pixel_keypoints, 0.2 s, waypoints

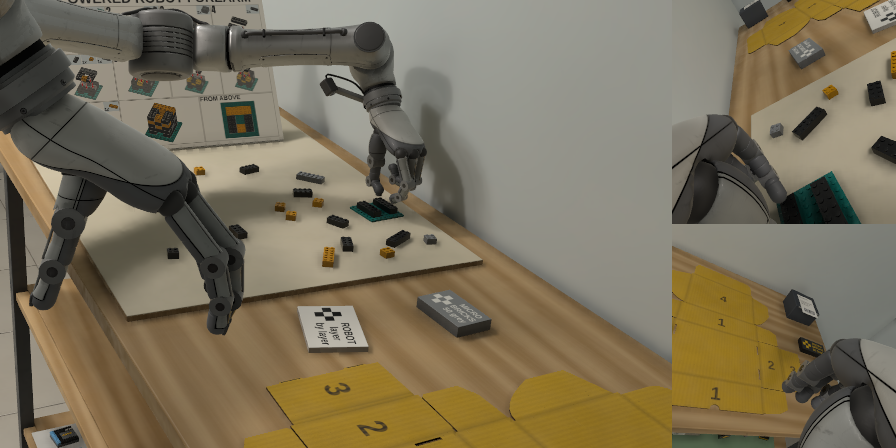R -141 49 672, -8 92 39, 100 8 2, 104, tips 9 -10 133, 25 112 135, 7 113 135, -11 113 131. L 82 -43 1569, -13 94 32, -59 -33 74, 13, tips 16 -30 122, 18 -71 123, 7 -47 80, -11 -43 72. Base. Camera 598, 8 -92 -39

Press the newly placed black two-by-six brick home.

R299359500211592500386613500 L560353500544456499554464501t500497499i501503499m500500499r500500498 B500500500
